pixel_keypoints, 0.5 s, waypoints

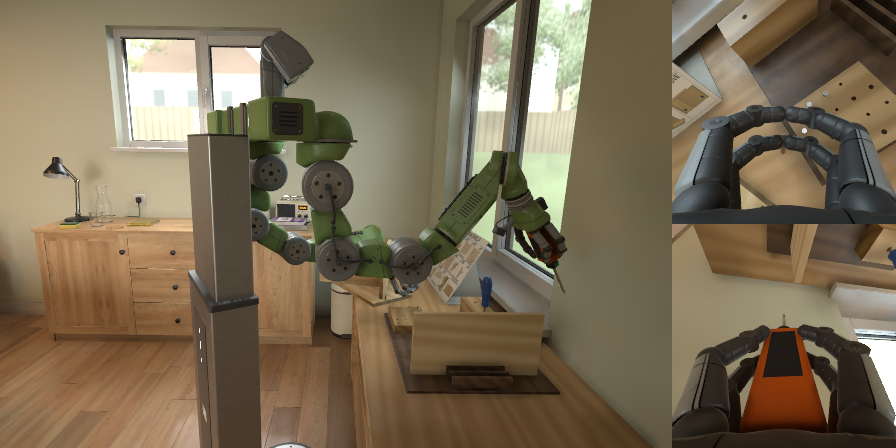R 524 72 968, 54 80 27, -17 -21 96, 29, tips 19 -22 145, 18 23 144, -18 26 146, -18 -25 146. L 286 249 1426, 60 80 1, -53 41 -74, 0, tips 18 7 130, 18 -6 130, -18 -8 131, -18 8 131. Base. Camera 1362, 1 -98 -20

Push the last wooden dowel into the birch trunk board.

R688483500712543507702538493t499534483i502451464m502450472r502550469 L540579460570603443571599446t500499499i500503499m500504498r500496497 B500500500
